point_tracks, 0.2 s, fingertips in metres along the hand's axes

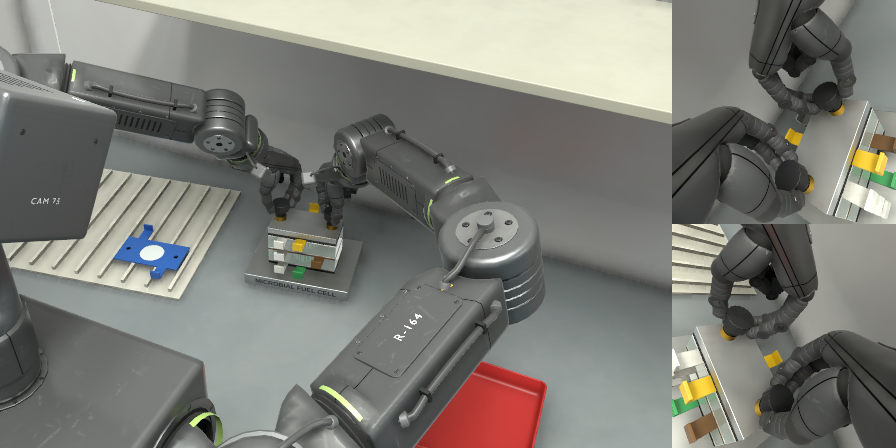R -6 -17 1075, -4 80 60, -29 -59 76, 21, tips 13 22 105, 20 55 105, 5 56 105, -8 34 52, -17 33 46. L -87 -32 1087, -5 79 61, -71 41 -58, 20, tips 10 -22 104, 20 -55 105, 5 -55 105, -8 -34 51, -17 -33 46. Base. Camera 1575, 4 -78 -62
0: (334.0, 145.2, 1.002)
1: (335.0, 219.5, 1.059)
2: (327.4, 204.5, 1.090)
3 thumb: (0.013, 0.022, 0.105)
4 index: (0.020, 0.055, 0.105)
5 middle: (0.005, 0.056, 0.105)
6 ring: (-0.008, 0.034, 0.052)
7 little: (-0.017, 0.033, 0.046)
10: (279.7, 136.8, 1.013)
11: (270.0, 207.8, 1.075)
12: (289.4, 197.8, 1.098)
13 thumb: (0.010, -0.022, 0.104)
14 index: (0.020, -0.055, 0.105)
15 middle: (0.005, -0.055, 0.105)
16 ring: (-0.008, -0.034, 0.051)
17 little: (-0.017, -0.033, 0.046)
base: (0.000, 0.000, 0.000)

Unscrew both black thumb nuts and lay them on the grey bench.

0: (334.7, 144.9, 1.001)
1: (337.7, 214.6, 1.068)
2: (325.3, 207.4, 1.082)
3 thumb: (0.013, 0.038, 0.100)
4 index: (0.019, 0.049, 0.103)
5 middle: (0.005, 0.049, 0.102)
6 ring: (-0.008, 0.034, 0.050)
7 little: (-0.017, 0.033, 0.044)
10: (280.2, 136.6, 1.013)
11: (278.4, 207.0, 1.077)
12: (283.3, 197.8, 1.097)
13 thumb: (0.014, -0.037, 0.100)
14 index: (0.019, -0.049, 0.103)
15 middle: (0.005, -0.048, 0.102)
16 ring: (-0.008, -0.034, 0.050)
17 little: (-0.018, -0.033, 0.045)
